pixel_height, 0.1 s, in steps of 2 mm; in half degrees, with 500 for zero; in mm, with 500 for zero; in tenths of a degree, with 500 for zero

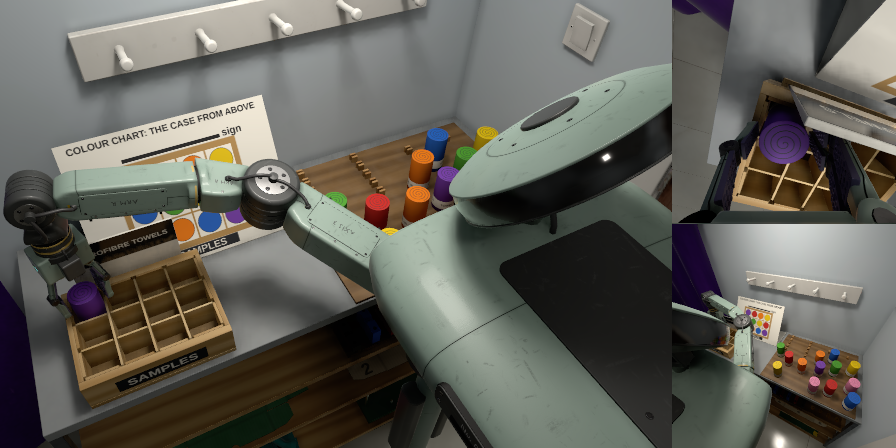R -443 825 583, 1 100 -1, 69 0 72, 64. Base. Camera 1709, 2 73 69, 100 -2 0

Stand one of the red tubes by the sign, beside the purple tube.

R081292448500500500500
